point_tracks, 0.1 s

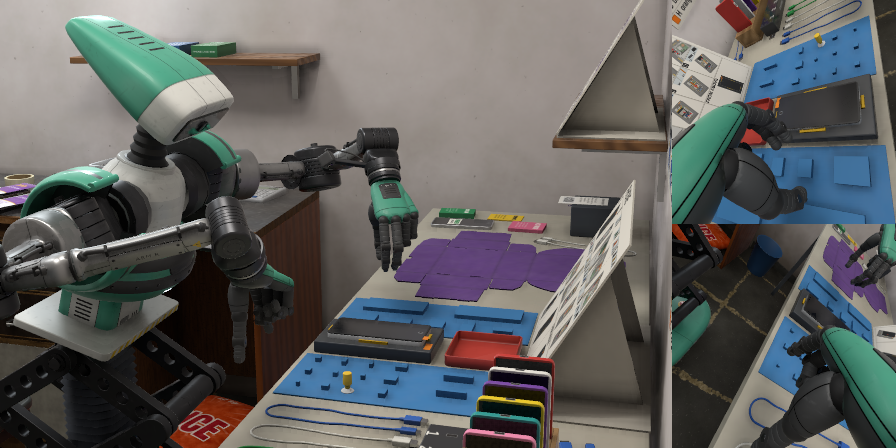R -116 165 1379, 3 97 26, 29 -25 92, 70, tips 15 -12 123, 15 103 125, 6 43 74, -10 40 66, -21 39 60. L 88 61 1720, 2 97 25, -22 -24 95, 50, tips 15 -15 124, 24 -80 126, 7 -80 125, -10 -40 66, -22 -39 59. Base. Camera 614, -2 -97 -25
0: (249.9, 258.1, 1.348)
1: (241.9, 349.8, 1.337)
2: (265.3, 327.0, 1.421)
3: (0.015, -0.012, 0.123)
4: (0.015, 0.103, 0.125)
5: (0.006, 0.043, 0.074)
6: (-0.010, 0.040, 0.066)
7: (-0.021, 0.039, 0.060)
10: (384.0, 191.5, 1.690)
11: (379.3, 251.7, 1.753)
12: (389.7, 262.4, 1.687)
13: (0.015, -0.015, 0.124)
14: (0.024, -0.080, 0.126)
15: (0.007, -0.080, 0.125)
16: (-0.010, -0.040, 0.066)
17: (-0.022, -0.039, 0.059)
base: (0.000, 0.000, 0.000)

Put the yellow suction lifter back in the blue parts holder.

0: (250.0, 258.5, 1.348)
1: (242.0, 350.2, 1.337)
2: (265.4, 327.3, 1.420)
4: (0.015, 0.106, 0.123)
5: (0.006, 0.044, 0.075)
6: (-0.010, 0.040, 0.065)
7: (-0.020, 0.039, 0.060)
10: (384.4, 193.7, 1.693)
11: (379.7, 253.8, 1.756)
12: (390.1, 264.5, 1.690)
14: (0.024, -0.081, 0.126)
15: (0.007, -0.079, 0.126)
17: (-0.021, -0.039, 0.059)
